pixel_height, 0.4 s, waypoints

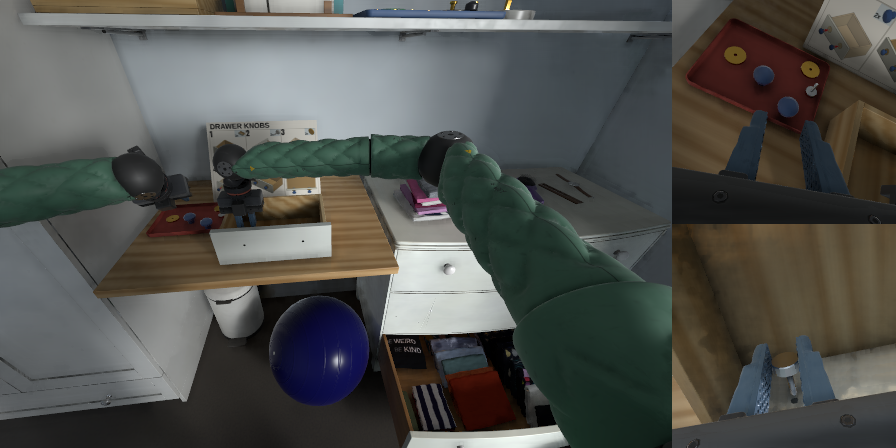R -255 463 621, 0 100 0, 99 0 12, 22. L -425 357 617, -21 65 73, 94 -7 34, 30. Base. Camera 534, 0 58 81, 100 -1 0

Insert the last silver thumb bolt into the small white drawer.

R247229069500500500478 L182182184460493482500 B500500500
